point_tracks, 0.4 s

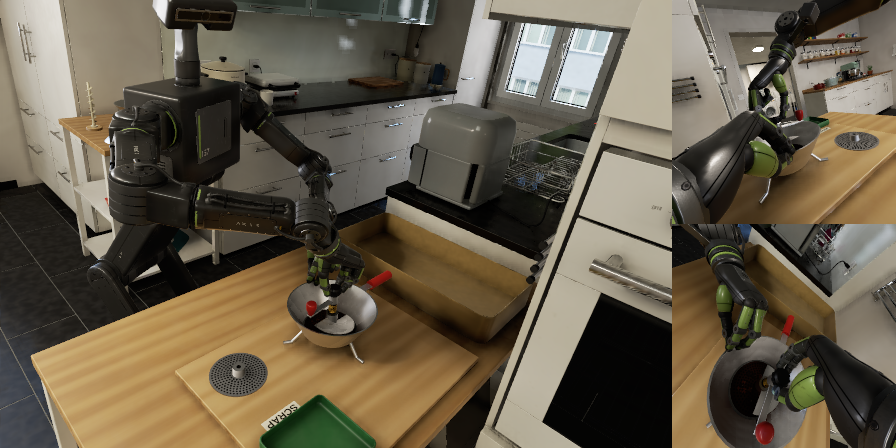R -4 137 956, -12 89 45, 73 -23 65, 23, tips 14 28 124, 24 66 125, 6 67 125, -10 43 56, -22 42 51. L -55 131 1052, -25 92 -32, -48 17 86, 0, tips 14 -42 123, 24 -49 124, 5 -53 124, -10 -43 56, -22 -42 51. Base. Camera 1527, 10 -89 -45
0: (340.4, 238.1, 0.902)
1: (325.8, 290.0, 0.942)
2: (340.4, 283.7, 0.970)
3: (0.014, 0.028, 0.124)
4: (0.024, 0.066, 0.125)
5: (0.006, 0.067, 0.125)
6: (-0.010, 0.043, 0.056)
7: (-0.022, 0.042, 0.051)
10: (324.5, 231.4, 1.090)
11: (309.8, 278.5, 1.061)
12: (313.5, 278.0, 1.043)
13: (0.014, -0.042, 0.123)
14: (0.024, -0.049, 0.124)
15: (0.005, -0.053, 0.124)
16: (-0.010, -0.043, 0.056)
17: (-0.022, -0.042, 0.051)
base: (0.000, 0.000, 0.000)

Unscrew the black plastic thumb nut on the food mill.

0: (340.6, 237.9, 0.901)
1: (333.1, 290.6, 0.942)
2: (334.0, 283.2, 0.967)
3: (0.016, 0.048, 0.118)
4: (0.022, 0.057, 0.122)
5: (0.006, 0.055, 0.121)
7: (-0.021, 0.041, 0.052)
10: (324.6, 232.2, 1.091)
11: (310.1, 279.3, 1.062)
12: (313.8, 278.9, 1.045)
13: (0.019, -0.071, 0.108)
14: (0.021, -0.043, 0.121)
15: (0.005, -0.034, 0.111)
16: (-0.011, -0.043, 0.056)
17: (-0.021, -0.041, 0.052)
